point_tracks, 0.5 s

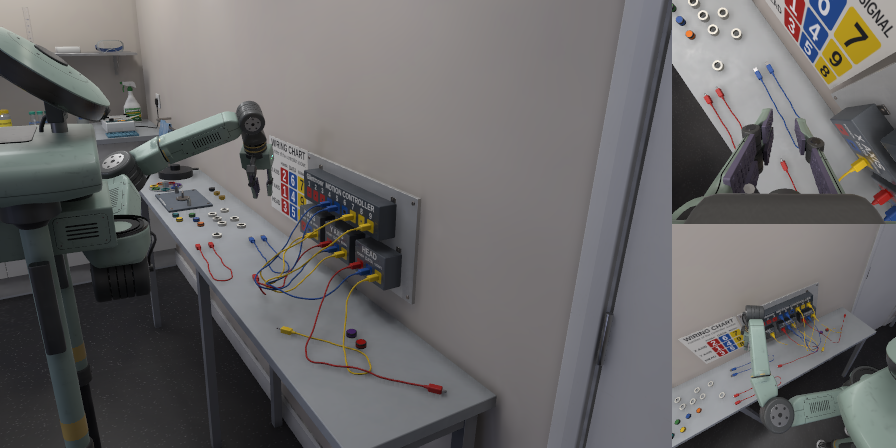R -217 -102 1598, 4 73 68, 99 4 -10, 28. Base. Camera 678, 1 -94 -34
0: (256.1, 155.4, 1.516)
1: (253.8, 188.2, 1.600)
2: (269.7, 188.8, 1.596)
base: (0.000, 0.000, 0.000)

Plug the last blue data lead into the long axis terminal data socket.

0: (261.9, 162.8, 1.666)
1: (254.9, 195.6, 1.733)
2: (269.9, 194.8, 1.742)
